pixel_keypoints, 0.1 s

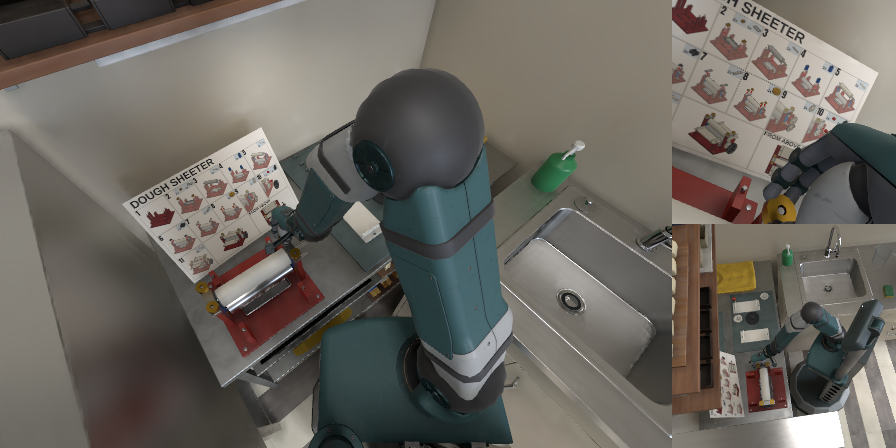R -145 36 775, -19 59 78, -43 -77 47, 17, tips 10 31 123, 25 58 125, 5 67 125. Base. Camera 856, 0 -53 -85

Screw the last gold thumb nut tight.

R447476501447529498443509503t500497500i500504500m500503500 B500500500
